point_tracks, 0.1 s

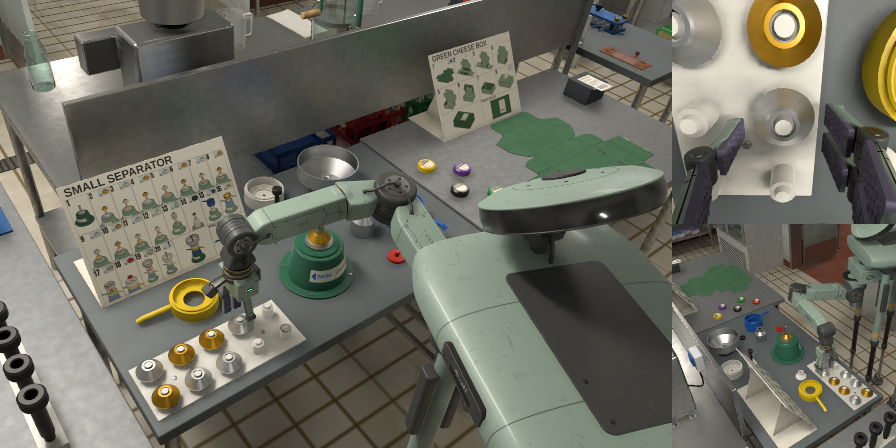R -220 209 1387, -7 76 65, -62 -55 57, 66. Base. Camera 1130, 8 -76 -65
0: (237.8, 277.4, 1.309)
1: (249.4, 325.7, 1.363)
2: (229.8, 302.2, 1.412)
base: (0.000, 0.000, 0.000)

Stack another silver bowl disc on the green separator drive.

0: (237.9, 282.7, 1.320)
1: (249.3, 330.4, 1.374)
2: (229.9, 306.9, 1.422)
